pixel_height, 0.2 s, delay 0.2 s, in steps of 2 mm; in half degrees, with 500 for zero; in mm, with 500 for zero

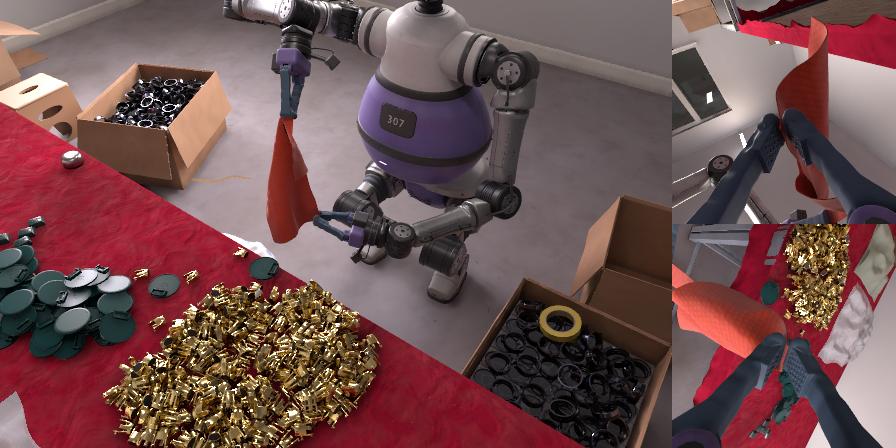R -110 586 963, -12 71 -70, -28 -70 -66, 1. L -59 896 967, -96 -14 26, -26 0 -97, 2. Camera 1590, -1 69 73, 100 2 0

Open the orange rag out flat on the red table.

R288111502500500500499 L318217347500500500498
